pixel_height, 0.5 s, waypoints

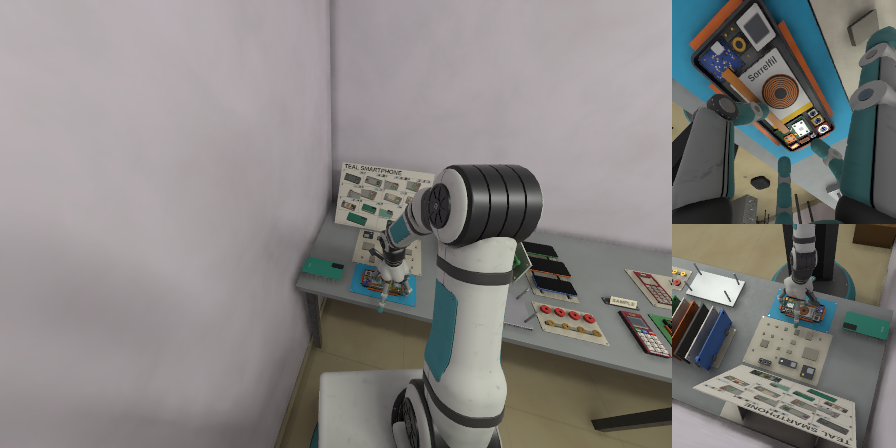R 217 752 458, 16 99 -3, 96 -16 -24, 71, tips 0 -42 145, 113 -37 129, 26 36 146, -26 36 146, -111 -36 131. Base. Camera 780, 0 69 73, 100 0 0

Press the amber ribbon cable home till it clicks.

R392287013499500499504t500494503i500500500m500500500r500500500l498499498
